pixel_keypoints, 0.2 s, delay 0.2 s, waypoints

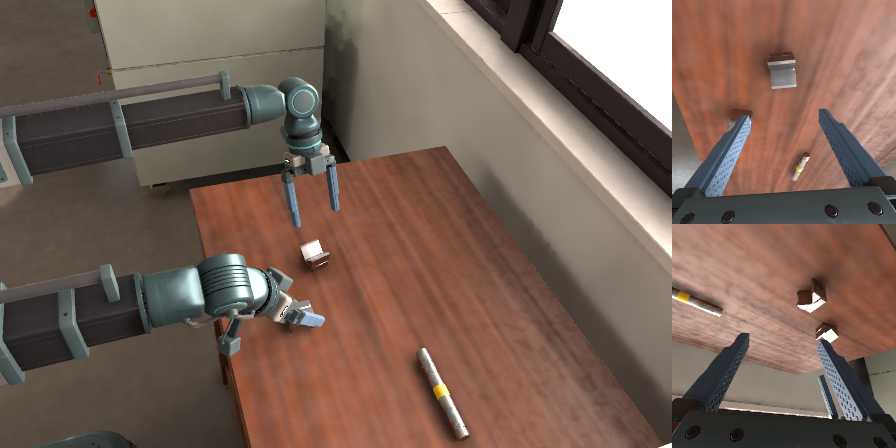R -65 135 953, 32 24 92, -78 -48 40, 80. L -40 -23 1156, 12 86 49, 83 -36 43, 80. Camera 1816, 6 -70 -72

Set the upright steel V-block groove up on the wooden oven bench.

R429624523482660520439611520 L469416519498483517458510517
